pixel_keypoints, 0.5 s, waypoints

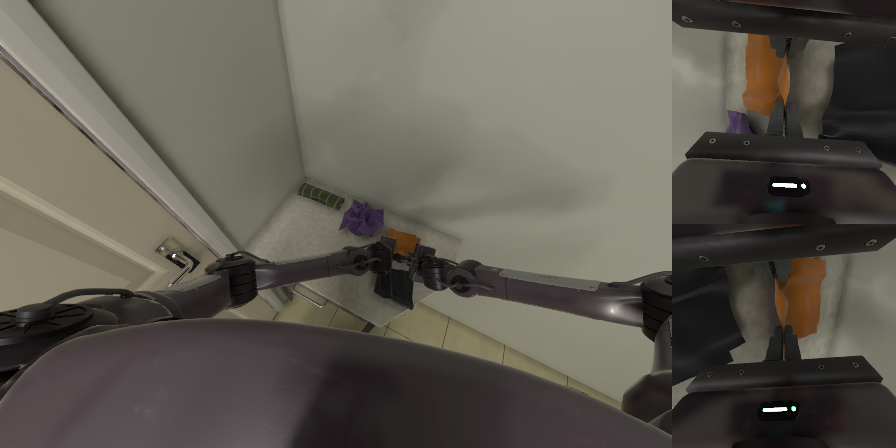R 266 114 787, 3 -8 100, 24 -97 -8, 3. L 190 96 801, 36 1 93, -25 96 8, 3. Base. Head 9 57. Camera 1553, 0 -54 -84

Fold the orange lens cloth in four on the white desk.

R586562494572556496575540494 L547546493550547495554532493 B500500500
